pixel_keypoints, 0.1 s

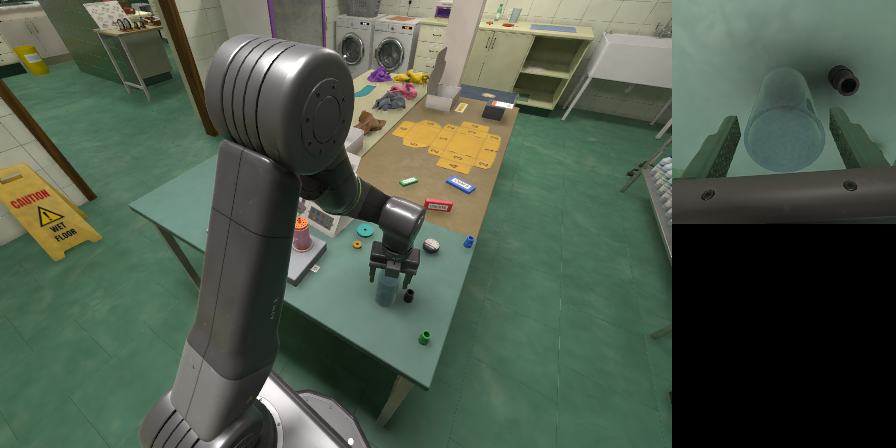R 138 148 705, 0 71 71, 97 17 -17, 75. Base. Head -52 45. Camera 696, 0 -71 -71

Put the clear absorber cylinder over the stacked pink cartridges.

R558539500537578497565587502
